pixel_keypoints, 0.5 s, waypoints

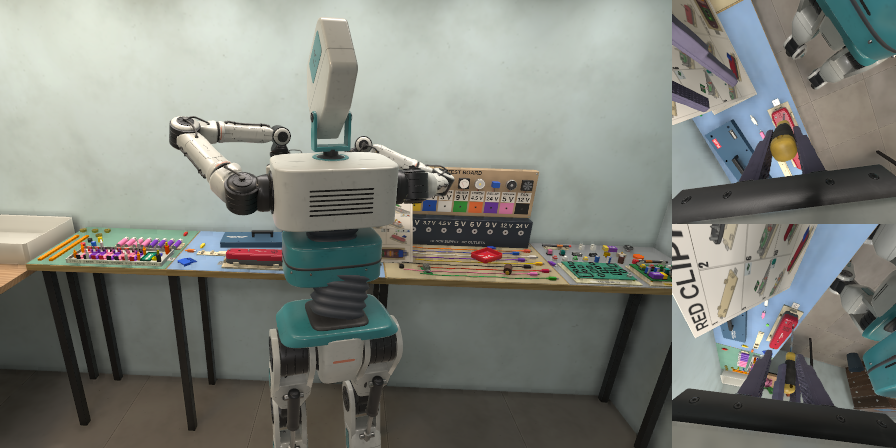R -78 -93 1531, -68 73 10, 24 35 -91, 44. L -193 -52 1490, -3 94 35, -30 33 -90, 35. Base. Camera 712, 2 -93 -35

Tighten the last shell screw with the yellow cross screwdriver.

R500424500476456500479464500 L444432502443482513446479492
